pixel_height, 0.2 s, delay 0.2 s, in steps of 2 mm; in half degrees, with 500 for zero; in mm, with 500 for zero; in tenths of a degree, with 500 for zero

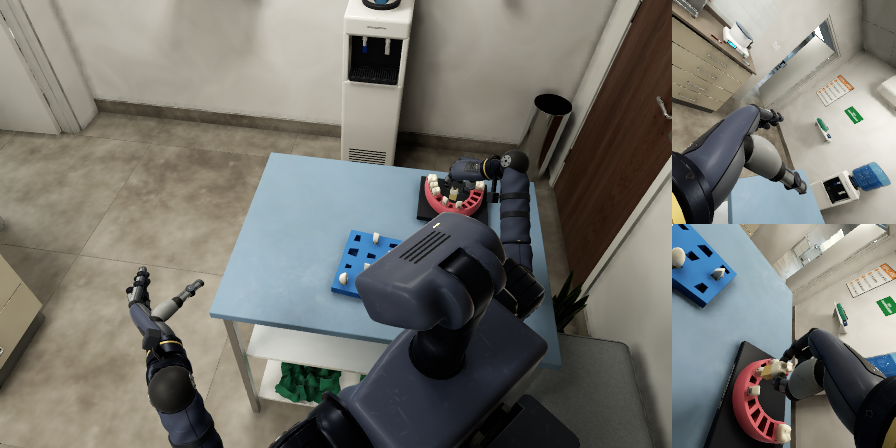R 362 1004 1029, -1 95 31, -91 -13 38, 10, tips 15 29 124, 16 64 125, 7 45 63, -10 42 56, -22 42 51. L -312 769 535, 25 5 97, 97 -5 -25, 96, tips 15 12 123, 21 -106 124, 4 -106 125, -13 -107 122, -28 -104 102. Base. Camera 1997, 1 75 66, 100 -1 0

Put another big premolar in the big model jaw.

R477176496501505499490t502518495i502483494m500500500r500500500l501499501 L169278614 B500500500
